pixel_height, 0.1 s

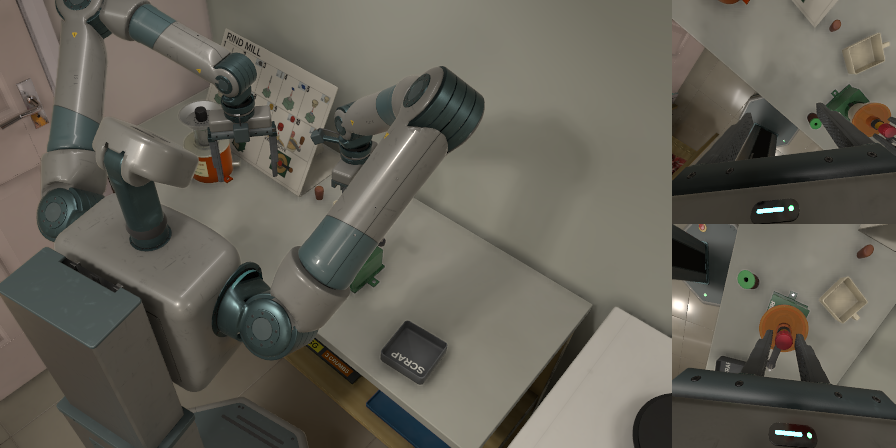R 37 1013 1005, 0 100 0, 48 0 88, 39. L -206 948 1067, 0 100 0, 99 0 15, 111. Base. Camera 1217, 0 72 69, 100 0 0

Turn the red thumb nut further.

R352210204500482500500 L247171270 B500500500
